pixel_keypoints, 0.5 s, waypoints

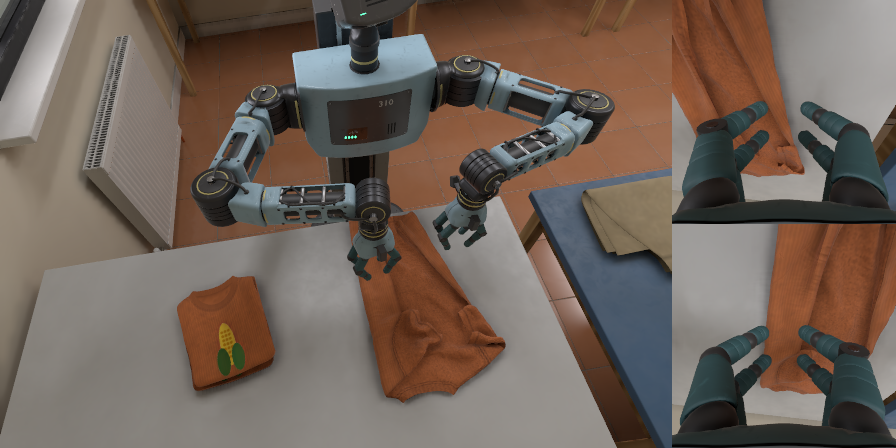R 88 97 918, 8 63 77, 94 -31 15, 30, tips 19 -23 131, 19 23 131, -19 23 131, -19 -23 131. L 284 32 950, -1 61 79, 99 -13 11, 33, tips 19 25 131, 19 -25 131, -19 -25 131, -19 25 131. Base. Camera 1753, -6 -53 -84

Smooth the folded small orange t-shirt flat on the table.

R568436616554482616576475611t500500500i500500500m500500500r500500500 L654592407655627415629636417i500500500m500500500r500500500 B500500500
